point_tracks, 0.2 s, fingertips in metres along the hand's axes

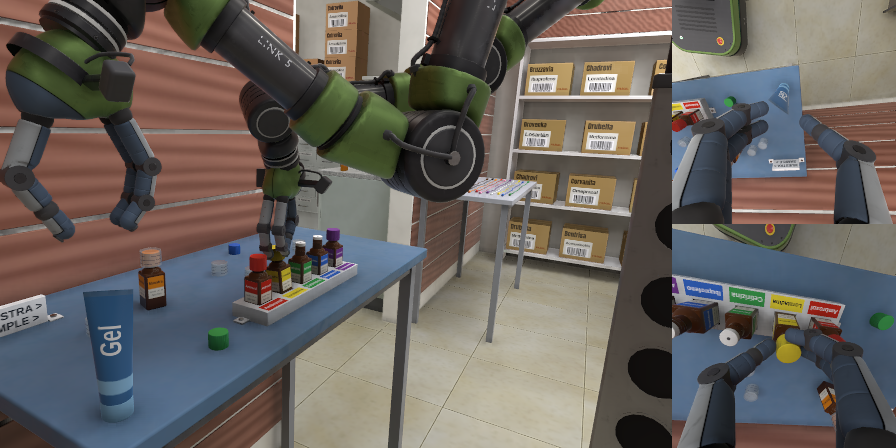R -94 40 761, -5 98 17, -26 15 -95, 17, tips 0 -17 143, 12 9 143, -12 24 147. L -217 -7 399, 1 96 26, -68 20 -70, 34, tips 0 26 146, 12 -25 147, -12 -25 147. Base. Camera 1091, 4 -98 -22
0: (282.3, 176.4, 0.740)
1: (284.2, 244.5, 0.778)
2: (276.1, 248.9, 0.743)
3 thumb: (0.000, -0.017, 0.143)
4 index: (0.012, 0.009, 0.143)
5 middle: (-0.012, 0.024, 0.147)
10: (71.2, 74.6, 0.367)
11: (59.7, 221.2, 0.380)
12: (123.9, 210.0, 0.418)
13 thumb: (0.000, 0.026, 0.146)
14 index: (0.012, -0.025, 0.147)
15 middle: (-0.012, -0.025, 0.147)
base: (0.000, 0.000, 0.000)

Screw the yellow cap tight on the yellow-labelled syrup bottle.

0: (281.6, 173.7, 0.740)
1: (284.7, 241.3, 0.784)
2: (273.9, 247.0, 0.736)
3 thumb: (0.000, -0.024, 0.145)
4 index: (0.012, 0.024, 0.145)
5 middle: (-0.012, 0.027, 0.147)
10: (110.3, 90.6, 0.407)
11: (98.9, 222.8, 0.420)
12: (154.3, 212.3, 0.458)
